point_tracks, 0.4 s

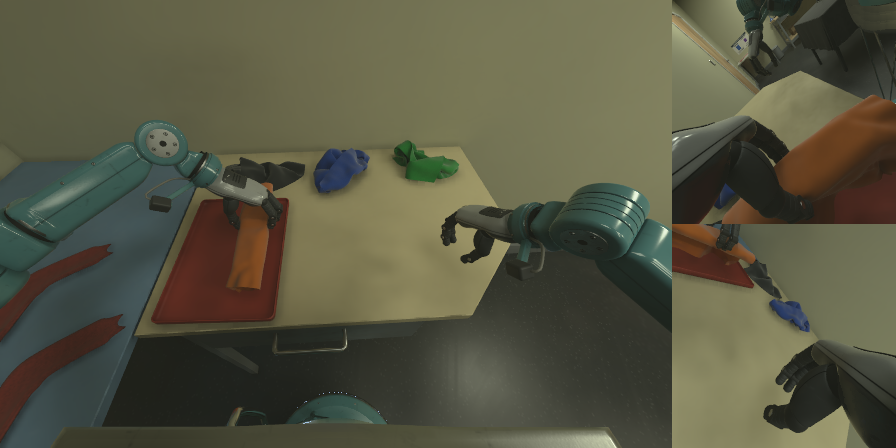R 244 49 492, 0 62 78, -42 -71 56, 30, tips 15 24 124, 21 69 125, 4 69 125. L -169 -2 535, 1 62 78, -100 8 -5, 54, tips 15 -3 124, 20 -72 126, 5 -72 126. Base. Head 0 52. Camera 1328, 0 -62 -78
0: (485.4, 207.1, 0.398)
1: (465.6, 257.3, 0.478)
2: (448.1, 237.9, 0.506)
3: (0.015, 0.024, 0.124)
4: (0.021, 0.069, 0.125)
5: (0.004, 0.069, 0.125)
10: (240.6, 180.3, 0.441)
11: (240.3, 223.5, 0.533)
12: (274.8, 220.8, 0.537)
13: (0.015, -0.003, 0.124)
14: (0.020, -0.072, 0.126)
15: (0.005, -0.072, 0.126)
base: (0.000, 0.000, 0.000)
head: (0.000, 0.900)

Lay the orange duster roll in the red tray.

0: (485.5, 207.1, 0.398)
1: (465.7, 257.3, 0.478)
2: (448.1, 238.0, 0.506)
5: (0.004, 0.070, 0.125)
10: (235.7, 183.6, 0.449)
11: (239.4, 224.8, 0.542)
12: (266.6, 223.6, 0.544)
13: (0.017, -0.042, 0.119)
14: (0.020, -0.049, 0.119)
15: (0.005, -0.060, 0.122)
head: (0.001, 0.899)
